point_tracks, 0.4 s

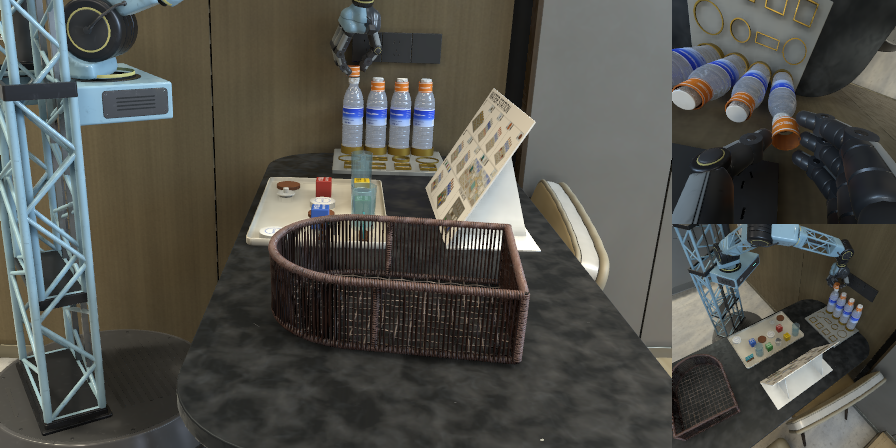R 52 -461 2077, -12 81 57, -96 5 -26, 34, tips 0 -27 176, 30 24 177, 0 30 179, -30 23 177. Base. Camera 523, 2 -94 -33
0: (358.7, 22.7, 2.008)
1: (362.1, 63.2, 2.084)
2: (344.2, 63.0, 2.070)
3: (0.000, -0.027, 0.176)
4: (0.030, 0.024, 0.177)
5: (0.000, 0.030, 0.179)
6: (-0.030, 0.023, 0.177)
base: (0.000, 0.000, 0.000)

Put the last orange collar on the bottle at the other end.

0: (358.7, 22.8, 2.010)
1: (359.8, 63.1, 2.084)
2: (346.9, 63.0, 2.074)
3: (0.000, -0.025, 0.176)
4: (0.030, 0.025, 0.178)
5: (0.000, 0.026, 0.178)
6: (-0.030, 0.025, 0.177)
